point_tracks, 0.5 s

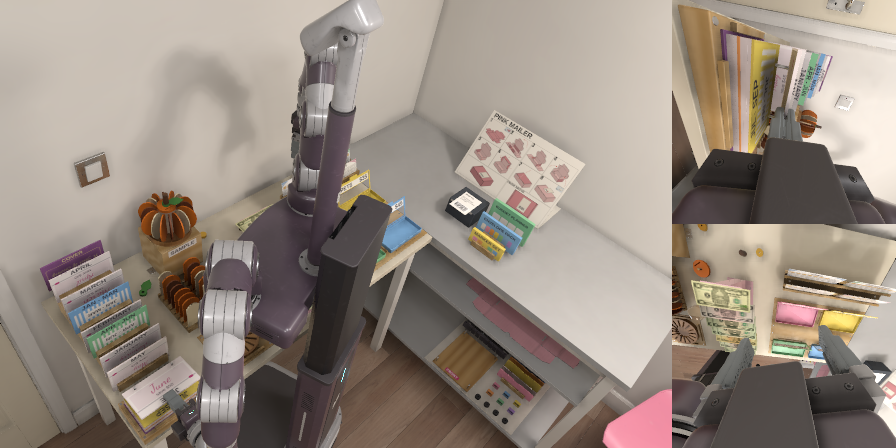R -102 -244 1710, -14 69 71, 43 -60 67, 94. L -417 438 1363, -71 -42 56, -1 -79 -61, 3. Base. Camera 1434, 13 -69 -71
0: (306.5, 114.3, 1.625)
1: (294.0, 155.2, 1.672)
2: (311.1, 137.0, 1.748)
10: (196.7, 426.7, 1.295)
11: (169.0, 393.7, 1.356)
12: (170.8, 399.1, 1.370)
base: (0.000, 0.000, 0.000)

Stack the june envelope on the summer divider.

0: (306.5, 114.3, 1.625)
1: (294.1, 155.2, 1.672)
2: (311.1, 137.0, 1.748)
10: (196.9, 429.0, 1.304)
11: (169.5, 396.5, 1.366)
12: (171.1, 401.1, 1.378)
